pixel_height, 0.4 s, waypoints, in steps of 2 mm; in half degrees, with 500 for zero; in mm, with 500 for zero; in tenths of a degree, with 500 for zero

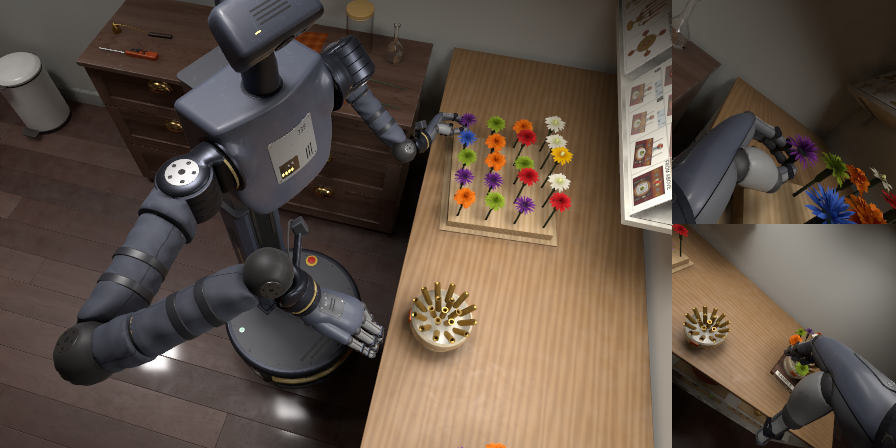R 1 836 318, 0 100 -1, 98 0 -20, 96, tips 15 -12 123, 21 106 124, 4 106 125, -13 107 122, -28 104 102. L 388 1172 1104, 99 13 -1, -1 6 -100, 5, tips 15 -36 124, 25 -57 126, 6 -56 125, -9 -40 60, -21 -40 54. Base. Camera 2076, -1 84 54, 100 1 0

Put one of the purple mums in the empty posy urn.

R341326620t500500500 L465118467500500500495t501487496i498507498m499504498r499499496l500499498
